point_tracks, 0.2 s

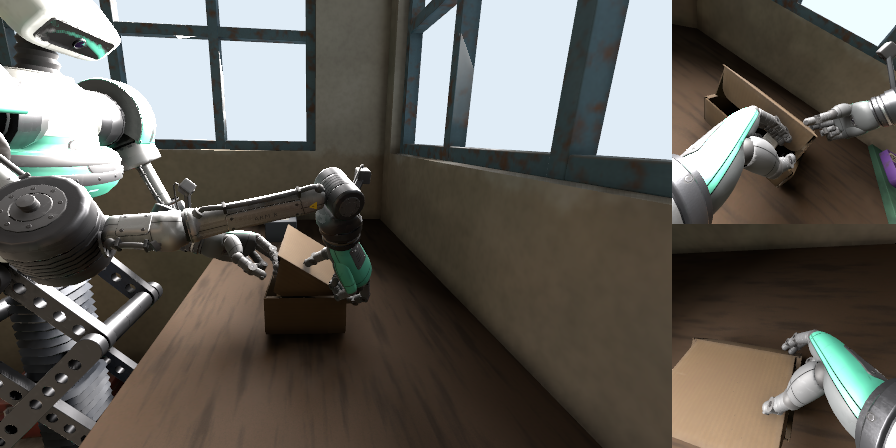R -10 104 624, -51 46 72, 76 63 13, 88, tips 16 -5 125, 23 98 125, 6 98 125, -10 41 66, -21 39 60. L -130 88 625, 69 61 -39, -60 19 -78, 19, tips 15 -30 124, 23 -62 124, 7 -66 126, -10 -40 66, -21 -39 60. Base. Camera 360, 2 -97 -25
0: (366.5, 252.8, 0.537)
1: (307.8, 260.4, 0.617)
2: (351.5, 295.2, 0.631)
3: (0.016, -0.005, 0.125)
4: (0.023, 0.098, 0.125)
5: (0.006, 0.098, 0.125)
6: (-0.010, 0.041, 0.066)
7: (-0.021, 0.039, 0.060)
10: (230.8, 230.1, 0.671)
11: (258.7, 272.3, 0.610)
12: (274.4, 266.1, 0.640)
13: (0.015, -0.030, 0.124)
14: (0.023, -0.062, 0.124)
15: (0.007, -0.066, 0.126)
16: (-0.010, -0.040, 0.066)
17: (-0.021, -0.039, 0.060)
base: (0.000, 0.000, 0.000)

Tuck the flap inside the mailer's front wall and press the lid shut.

0: (365.1, 254.2, 0.538)
1: (307.3, 261.9, 0.619)
2: (350.4, 295.6, 0.633)
3: (0.014, -0.005, 0.124)
5: (0.006, 0.097, 0.126)
6: (-0.010, 0.040, 0.066)
10: (231.6, 230.3, 0.672)
11: (258.7, 272.8, 0.609)
12: (275.8, 266.1, 0.643)
13: (0.015, -0.029, 0.124)
14: (0.024, -0.068, 0.127)
15: (0.007, -0.067, 0.126)
